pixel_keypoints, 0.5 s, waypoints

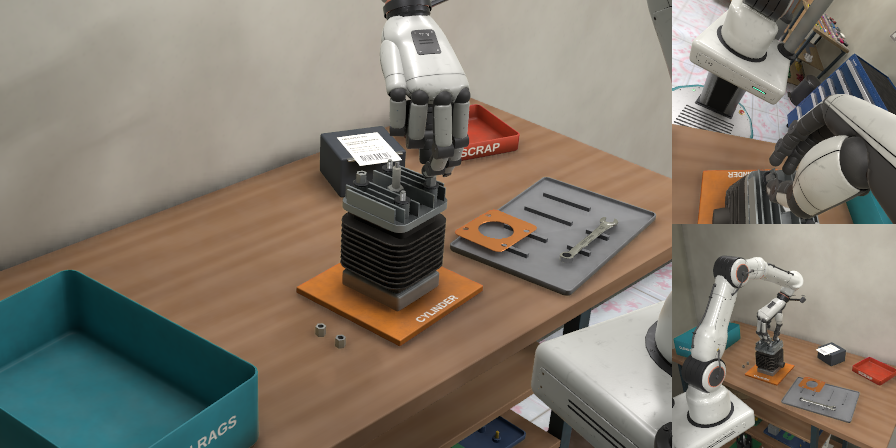R 135 -92 1556, -4 87 49, 29 48 -83, 17, tips 21 47 177, 34 85 178, 9 85 178, -14 57 94, -30 55 85. Base. Camera 904, 2 -87 -49

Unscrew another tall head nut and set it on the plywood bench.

R601298506591412502597423510t500508500i500493500m500493500r500500500l501500499 B500500500
